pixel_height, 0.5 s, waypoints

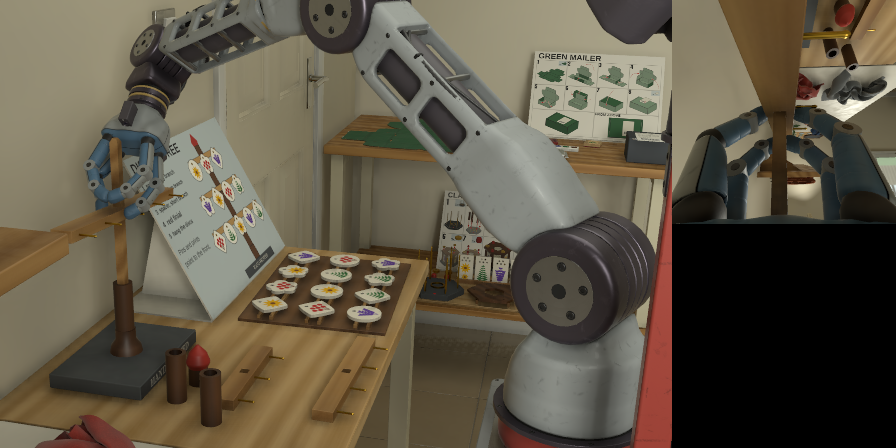R -301 355 1208, -18 72 -67, 97 1 -25, 24, tips 18 -23 146, 18 16 146, -18 5 141, -18 -6 141. Base. Camera 614, 1 30 95, 100 -2 0

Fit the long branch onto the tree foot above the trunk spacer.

R117257176499500500485t500520492i500470485m500485492r500514492 B500500500
